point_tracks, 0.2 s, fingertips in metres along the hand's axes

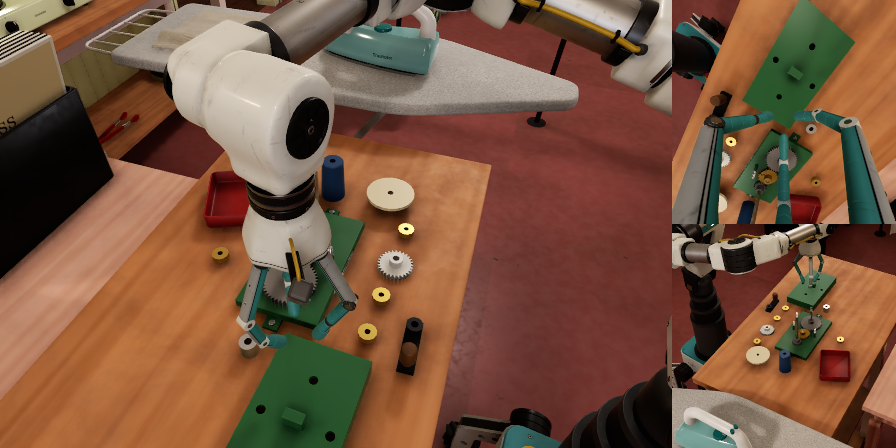R -46 123 563, 1 72 70, -96 -20 21, 36, tips 0 -24 199, 21 12 199, -21 12 199. Camera 598, -1 -71 -70
0: (288.8, 259.4, 0.479)
1: (318.6, 331.3, 0.557)
2: (274.8, 319.8, 0.569)
3 thumb: (0.000, -0.024, 0.199)
4 index: (0.021, 0.012, 0.199)
5 middle: (-0.021, 0.012, 0.199)

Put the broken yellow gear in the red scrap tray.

0: (291.1, 201.3, 0.503)
1: (319.4, 276.9, 0.583)
2: (277.0, 268.1, 0.593)
